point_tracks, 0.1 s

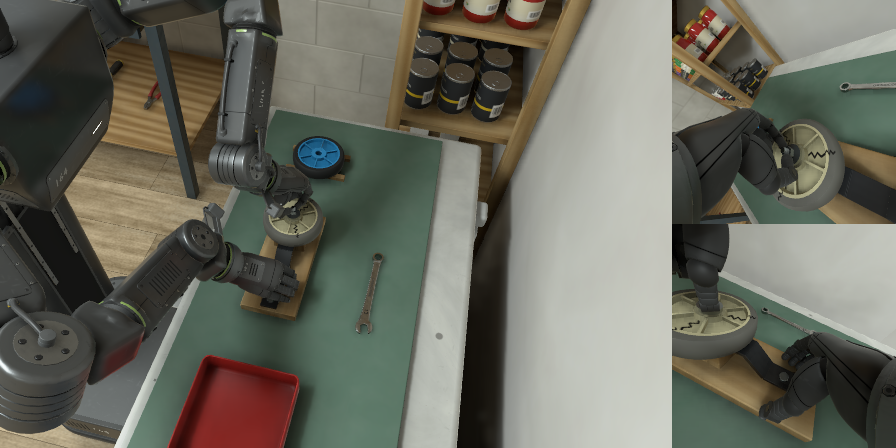R -117 93 978, 4 28 96, 97 20 -10, 65, tips 12 0 104, 17 78 106, 3 78 105, -10 79 103, -24 80 90. L -80 -25 1005, -6 62 79, -72 52 -46, 3, tips 15 -27 90, 16 -49 92, 5 -38 53, -9 -34 48, -18 -34 43. Base. Camera 886, 5 -61 -79
0: (258.1, 260.7, 0.863)
1: (247.1, 270.2, 0.983)
2: (292.8, 280.1, 0.974)
3: (0.012, 0.000, 0.104)
4: (0.017, 0.078, 0.106)
5: (0.003, 0.078, 0.105)
6: (-0.010, 0.079, 0.103)
7: (-0.024, 0.080, 0.090)
10: (291.4, 163.7, 0.911)
11: (286.6, 212.6, 1.000)
12: (296.1, 206.3, 1.010)
13: (0.015, -0.027, 0.090)
14: (0.016, -0.049, 0.092)
15: (0.005, -0.038, 0.053)
16: (-0.009, -0.034, 0.048)
17: (-0.018, -0.034, 0.043)
base: (0.000, 0.000, 0.000)

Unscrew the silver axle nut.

0: (259.5, 263.6, 0.868)
1: (247.2, 271.7, 0.987)
2: (292.7, 282.2, 0.980)
4: (0.017, 0.078, 0.105)
5: (0.003, 0.077, 0.105)
6: (-0.013, 0.076, 0.103)
10: (290.7, 165.0, 0.908)
11: (289.7, 214.6, 0.997)
12: (292.9, 206.5, 1.009)
13: (0.016, -0.042, 0.083)
14: (0.018, -0.034, 0.082)
16: (-0.009, -0.035, 0.047)
17: (-0.018, -0.035, 0.042)
